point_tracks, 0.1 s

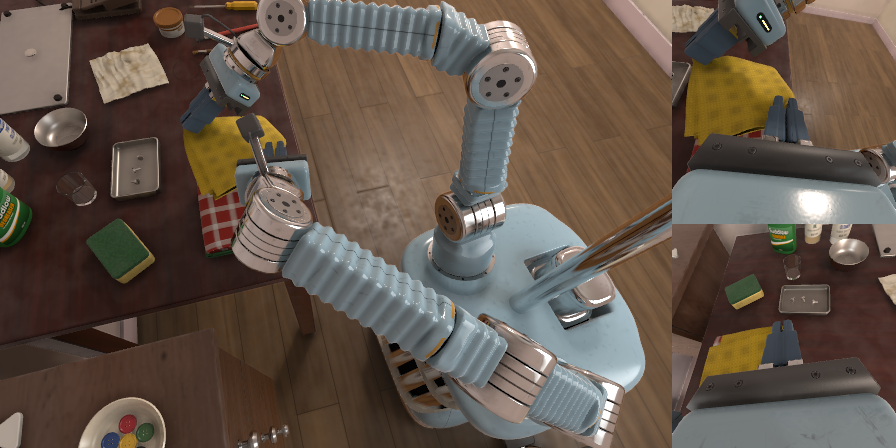R -236 -168 631, -73 57 37, -43 -81 39, 2. L -96 -113 605, -11 -54 84, 99 -10 7, 7. Camera 1384, 2 -44 -90
0: (238.5, 68.6, 0.586)
1: (193.8, 125.8, 0.626)
2: (190.0, 116.1, 0.635)
10: (272.7, 186.2, 0.504)
11: (282.9, 150.8, 0.606)
12: (265.9, 152.2, 0.604)

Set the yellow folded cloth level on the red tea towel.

0: (244.9, 93.7, 0.574)
1: (196.6, 145.4, 0.618)
2: (194.3, 136.1, 0.627)
10: (264.8, 223.4, 0.489)
11: (284.4, 182.9, 0.591)
12: (267.5, 182.9, 0.591)
